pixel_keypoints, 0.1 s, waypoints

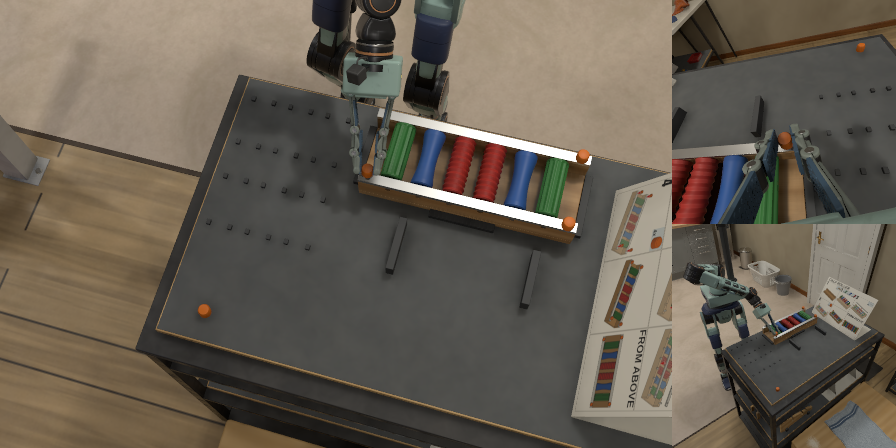R 55 -109 1506, -4 93 36, -99 -8 9, 20. Camera 1485, -6 -37 -93

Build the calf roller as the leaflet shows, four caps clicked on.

R535308504539410504522408503
